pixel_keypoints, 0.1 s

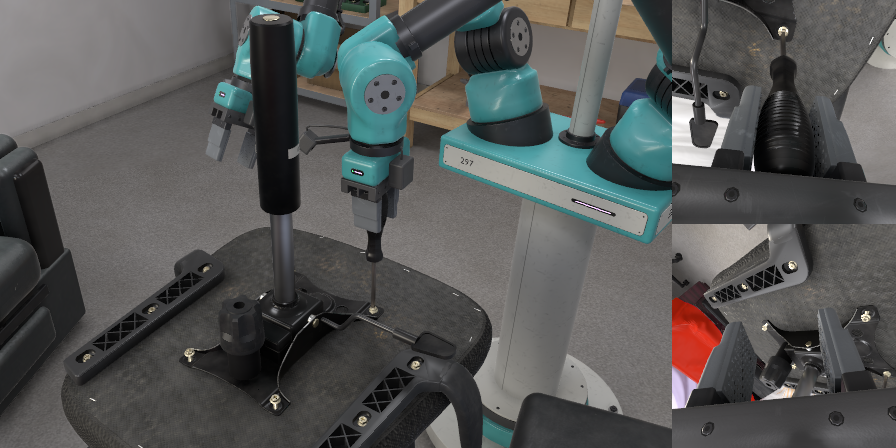R -166 -110 1078, -33 93 17, 73 14 67, 49. L 55 -14 938, 2 85 53, 54 -46 71, 34. Camera 1450, 0 -85 -53

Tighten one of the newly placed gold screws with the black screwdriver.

R419287500 L539367502545483486533489517
